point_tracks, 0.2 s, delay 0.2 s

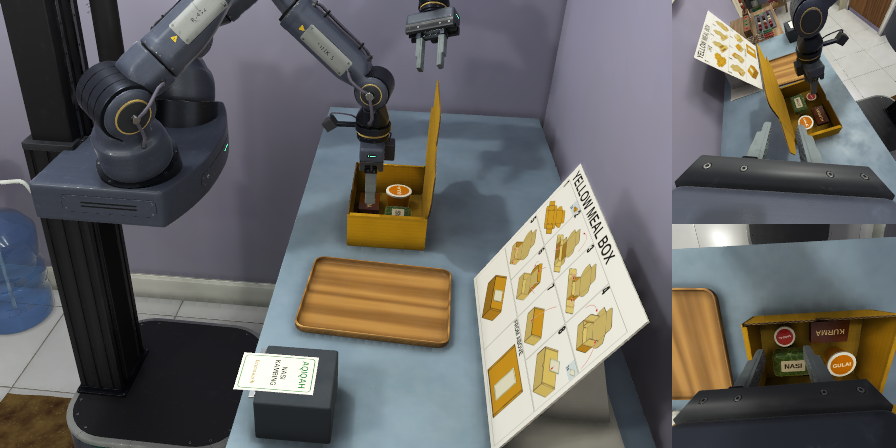R 72 -70 1420, -1 84 54, 7 -54 84, 54. L 206 -350 1495, -10 96 -28, -89 4 46, 35. Base. Camera 1593, 2 -85 -53
0: (371.7, 136.3, 1.356)
1: (369.1, 198.1, 1.389)
2: (370.1, 180.4, 1.452)
10: (432.4, 14.8, 1.528)
11: (417.2, 64.6, 1.508)
12: (441.3, 60.8, 1.482)
base: (0.000, 0.000, 0.000)

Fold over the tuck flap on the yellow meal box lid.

0: (381.3, 115.1, 1.273)
1: (392.1, 177.4, 1.322)
2: (378.2, 159.4, 1.374)
10: (440.1, 24.0, 1.509)
11: (424.4, 68.3, 1.465)
12: (450.4, 70.0, 1.461)
